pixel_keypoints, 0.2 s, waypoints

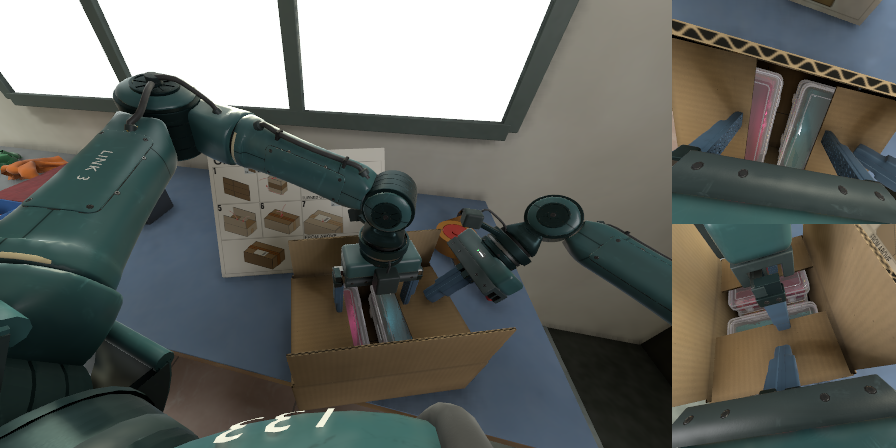R 174 125 433, -67 63 39, -13 -62 78, 0. L 65 135 430, -1 78 62, 99 -8 12, 110. Base. Head 23 39. Camera 491, 0 -78 -63

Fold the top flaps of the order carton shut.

R658544501599611496593593506 L543550524571611519498625520 B500500500 E499500
